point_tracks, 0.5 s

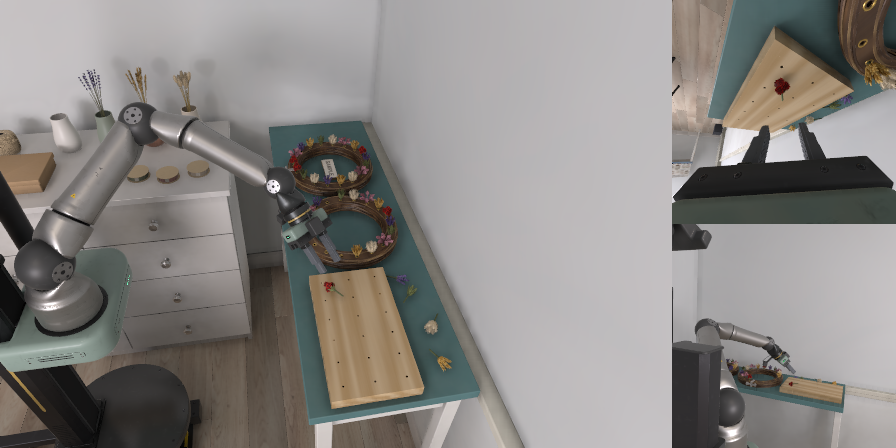R -18 93 1093, 52 84 14, 65 -49 57, 41. Base. Camera 928, 2 -74 -67
0: (301.1, 219.4, 1.077)
1: (318.9, 268.4, 1.076)
2: (335.7, 254.8, 1.111)
base: (0.000, 0.000, 0.000)

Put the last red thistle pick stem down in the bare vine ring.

0: (302.4, 227.9, 1.095)
1: (319.4, 276.3, 1.094)
2: (336.2, 262.7, 1.128)
